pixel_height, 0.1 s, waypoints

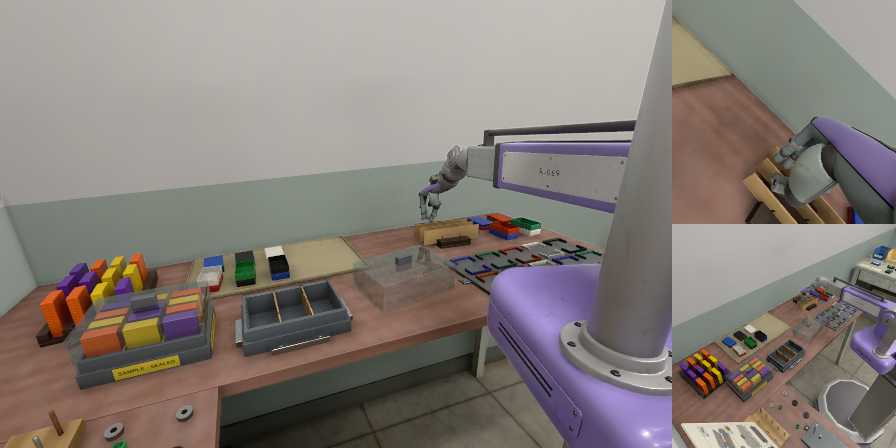R 292 338 1010, -1 100 -1, -42 1 91, 13, tips 15 33 122, 23 61 123, 6 62 123, -8 31 78, -19 32 70. Base. Camera 441, -2 33 95, 100 5 0

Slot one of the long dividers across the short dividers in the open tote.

R434212104501515499499t499499500i500500500m500499500r500500499l501500499 B500501500
